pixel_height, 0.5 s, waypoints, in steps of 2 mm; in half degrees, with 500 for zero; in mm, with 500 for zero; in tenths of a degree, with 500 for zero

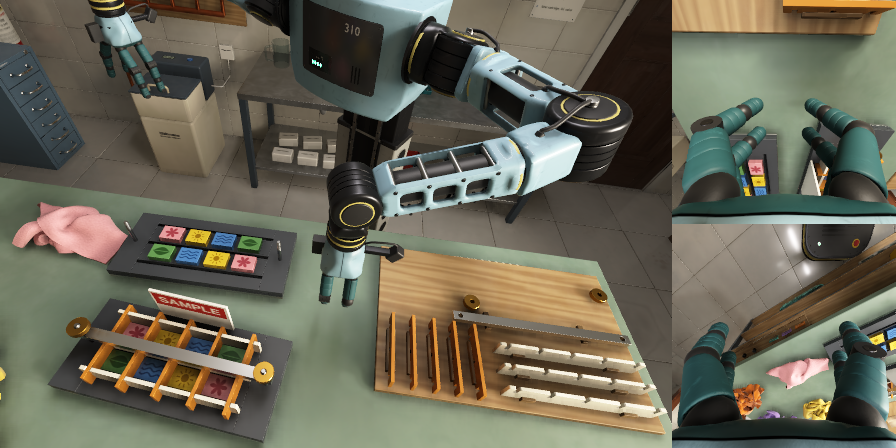R -420 404 758, 0 100 0, 80 0 -60, 112, tips 19 -66 131, 19 66 131, -19 66 131, -19 -66 131. L 42 535 328, -2 100 0, -12 0 -99, 42, tips 18 29 131, 19 -29 131, -19 -29 131, -19 29 131. Base. Camera 1500, 6 75 66, 100 -7 0

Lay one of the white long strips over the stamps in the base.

R134078548500500500500t500500500i500500500m500500500r500500500 L465332481500500498501i500500500m500500500r500500500 B500500500
